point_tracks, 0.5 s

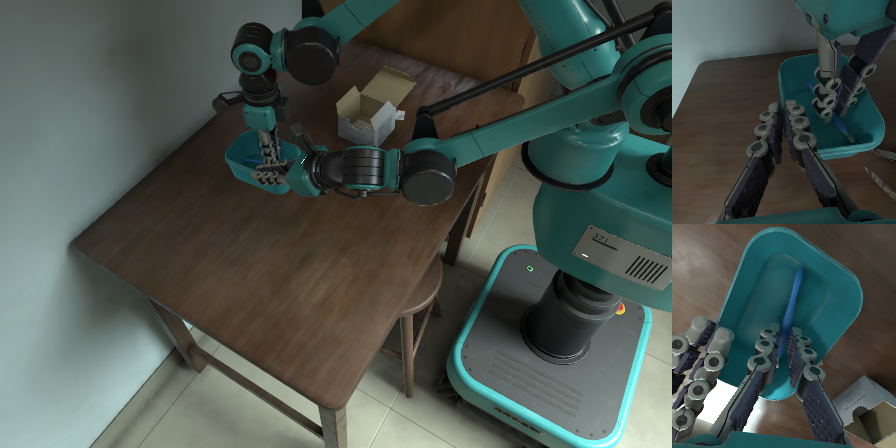R -132 -137 1023, 2 61 80, 19 -78 59, 10. L -143 -99 963, -73 -4 68, 46 -76 45, 5. Camera 837, -3 -60 -80
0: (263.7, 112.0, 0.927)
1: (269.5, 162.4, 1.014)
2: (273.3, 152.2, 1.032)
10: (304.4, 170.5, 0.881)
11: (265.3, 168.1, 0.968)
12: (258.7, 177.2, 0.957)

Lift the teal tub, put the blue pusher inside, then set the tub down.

0: (264.7, 117.7, 0.938)
1: (269.6, 169.3, 1.021)
2: (274.9, 154.8, 1.046)
10: (304.6, 170.5, 0.881)
11: (264.8, 168.9, 0.967)
12: (259.4, 176.2, 0.958)
